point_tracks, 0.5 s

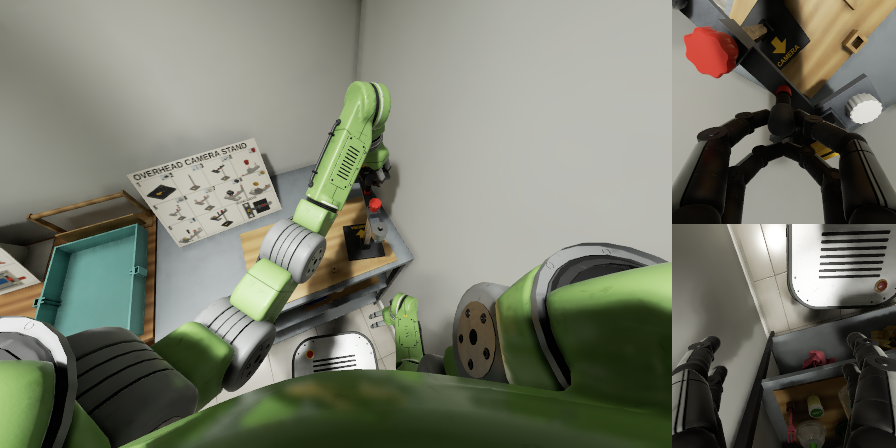R 223 401 943, 0 52 85, -99 11 -7, 126, tips 18 -74 147, 18 74 147, -18 74 147, -18 -74 147. L 106 -146 664, 19 32 93, -80 -50 34, 18, tips 19 14 146, 18 -20 147, -18 -5 142, -18 5 142. Base. Head -7 59. Camera 1661, 0 -52 -85
0: (394.5, 313.3, 0.840)
1: (404.9, 316.0, 0.947)
2: (371.0, 320.7, 0.938)
3: (0.018, -0.074, 0.147)
4: (0.018, 0.074, 0.147)
5: (-0.018, 0.074, 0.147)
6: (-0.018, -0.074, 0.147)
10: (368.7, 148.5, 0.553)
11: (365.5, 171.1, 0.670)
12: (376.4, 176.6, 0.658)
13: (0.019, 0.014, 0.146)
14: (0.018, -0.020, 0.147)
15: (-0.018, -0.005, 0.142)
16: (-0.018, 0.005, 0.142)
base: (0.000, 0.000, 0.000)
head: (-0.127, 1.024)

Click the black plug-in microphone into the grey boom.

10: (367.9, 152.8, 0.564)
11: (366.9, 175.4, 0.679)
12: (373.5, 178.7, 0.672)
13: (0.019, -0.018, 0.127)
14: (0.017, 0.029, 0.114)
15: (-0.018, 0.029, 0.117)
16: (-0.018, -0.028, 0.119)
